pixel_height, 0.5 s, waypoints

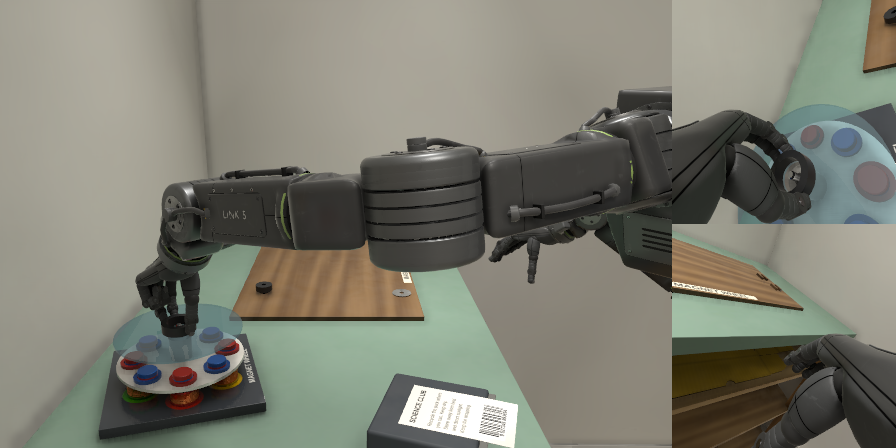R 370 417 1116, -35 93 -3, -58 -20 79, 81, tips 13 -10 103, 18 89 104, 3 90 105, -11 90 102, -24 88 86. L -215 333 695, 0 100 0, 72 0 -70, 38, tips 13 -14 104, 20 -64 105, 5 -65 105, -8 -36 47, -18 -35 43. Base. Camera 430, 0 27 96, 100 1 0

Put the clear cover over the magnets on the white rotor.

L179329084499500500485t501479495i499510498m500511497r500500500l500500500 B500500500
